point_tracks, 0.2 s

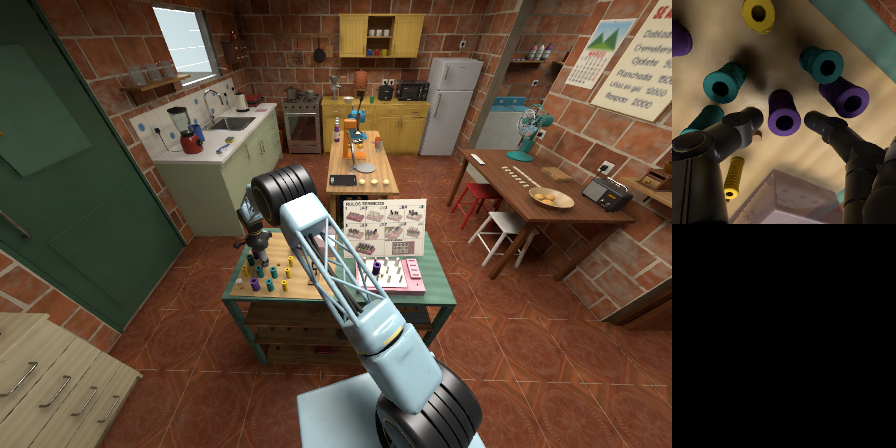R -358 160 1097, -5 71 71, -48 -64 60, 44, tips 0 -35 176, 30 125 157, 0 33 178, -30 123 159. Base. Head -15 41. Camera 1765, 0 -76 -65
0: (257.1, 239.6, 1.012)
1: (263.8, 260.5, 1.078)
2: (260.1, 251.0, 1.117)
3: (0.000, -0.035, 0.176)
4: (0.030, 0.125, 0.157)
5: (0.000, 0.033, 0.178)
6: (-0.030, 0.123, 0.159)
base: (0.000, 0.000, 0.000)
head: (-0.269, 0.709)

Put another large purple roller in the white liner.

0: (257.1, 239.7, 1.013)
1: (263.8, 260.3, 1.079)
2: (260.2, 251.2, 1.116)
3: (0.000, -0.033, 0.176)
4: (0.030, 0.124, 0.157)
5: (0.000, 0.031, 0.178)
6: (-0.030, 0.125, 0.156)
